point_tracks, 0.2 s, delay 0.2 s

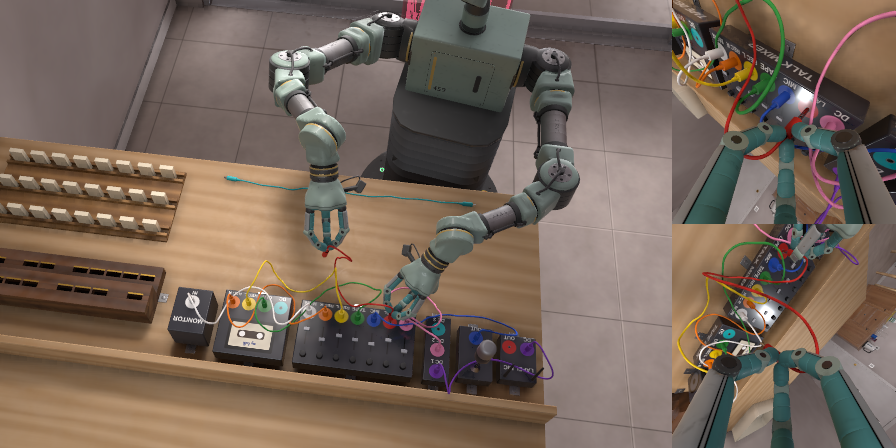R -18 46 1390, 4 94 34, 5 34 -94, 4, tips 0 -16 147, 5 -1 143, -9 1 144. L 133 202 1503, -52 74 42, 53 -10 84, 8, tips 0 19 146, 9 -1 143, -9 -2 143. Base. Camera 1511, 1 -50 -87
0: (324.0, 191.1, 1.350)
1: (326.5, 242.5, 1.402)
2: (326.9, 246.7, 1.379)
3: (0.000, -0.016, 0.147)
4: (0.005, -0.001, 0.143)
5: (-0.009, 0.001, 0.144)
10: (422.6, 273.3, 1.453)
11: (395.3, 308.8, 1.515)
12: (389.8, 311.4, 1.491)
13: (0.000, 0.019, 0.146)
14: (0.009, -0.001, 0.143)
15: (-0.009, -0.002, 0.143)
base: (0.000, 0.000, 0.000)

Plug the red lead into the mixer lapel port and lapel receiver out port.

0: (323.9, 191.0, 1.350)
1: (326.5, 242.7, 1.400)
2: (326.8, 246.2, 1.381)
3: (0.000, -0.015, 0.147)
4: (-0.005, -0.004, 0.137)
5: (0.002, 0.000, 0.138)
10: (422.1, 274.6, 1.459)
11: (394.1, 310.3, 1.517)
12: (390.2, 312.1, 1.500)
13: (0.000, 0.018, 0.145)
14: (-0.002, 0.000, 0.138)
15: (0.003, 0.001, 0.137)
